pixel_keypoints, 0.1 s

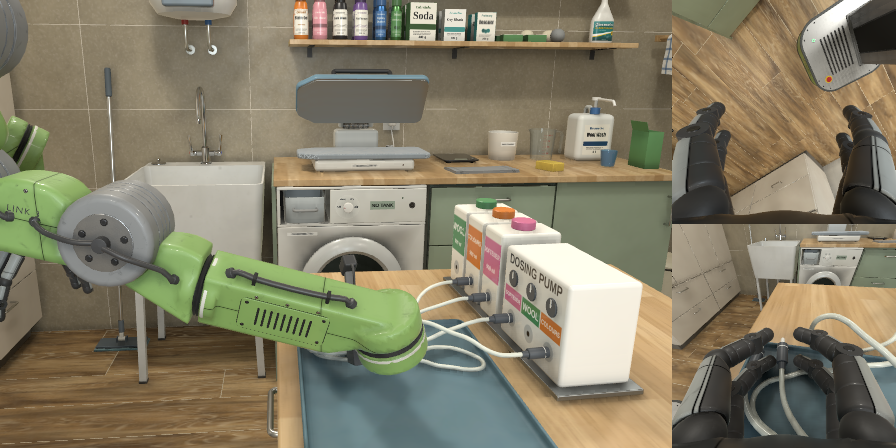R -11 145 873, -27 11 96, 96 -8 28, 21, tips 19 -18 147, 18 19 147, -18 19 147, -18 -18 147. L -495 122 956, -1 97 25, -58 20 -79, 126, tips 18 74 147, 18 -74 147, -18 -74 147, -18 74 147. Base. Camera 400, 1 -97 -26

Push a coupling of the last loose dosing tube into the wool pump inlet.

R514647501482642503502638499t500505500i500495500m500495500r500505500 L196504500
